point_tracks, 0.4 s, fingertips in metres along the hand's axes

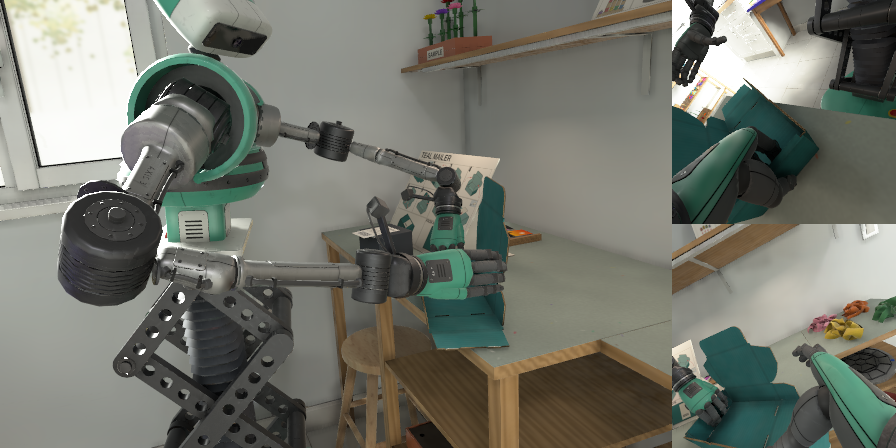R 193 78 838, 23 19 95, 97 -16 -20, 96, tips 15 -36 107, 21 129 108, 4 129 109, -13 128 107, -30 121 88. L 254 114 1167, 14 93 35, 31 -38 87, 4, tips 18 -37 124, 21 -57 124, 8 -55 122, -13 -55 121, -28 -56 109. Base. Camera 422, -9 -97 -23
0: (446.1, 259.7, 0.724)
1: (413.5, 273.0, 0.850)
2: (481.8, 263.3, 0.826)
3 thumb: (0.015, -0.036, 0.107)
4 index: (0.021, 0.129, 0.108)
5 middle: (0.004, 0.129, 0.109)
6 ring: (-0.013, 0.128, 0.107)
7 little: (-0.030, 0.121, 0.088)
10: (437.9, 224.4, 1.126)
11: (441.9, 268.6, 1.178)
12: (440.6, 273.1, 1.157)
13 thumb: (0.018, -0.037, 0.124)
14 index: (0.021, -0.057, 0.124)
15 middle: (0.008, -0.055, 0.122)
16 ring: (-0.013, -0.055, 0.121)
17 little: (-0.028, -0.056, 0.109)
base: (0.000, 0.000, 0.000)

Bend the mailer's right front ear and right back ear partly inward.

0: (452.8, 270.2, 0.728)
1: (418.2, 280.1, 0.855)
2: (486.2, 271.0, 0.833)
3 thumb: (0.015, -0.036, 0.106)
4 index: (0.021, 0.130, 0.108)
5 middle: (0.004, 0.130, 0.109)
6 ring: (-0.013, 0.130, 0.105)
7 little: (-0.031, 0.125, 0.084)
10: (438.0, 226.1, 1.127)
11: (441.7, 270.3, 1.178)
12: (440.7, 274.3, 1.160)
13 thumb: (0.015, -0.069, 0.107)
14 index: (0.020, -0.043, 0.118)
15 middle: (0.005, -0.040, 0.113)
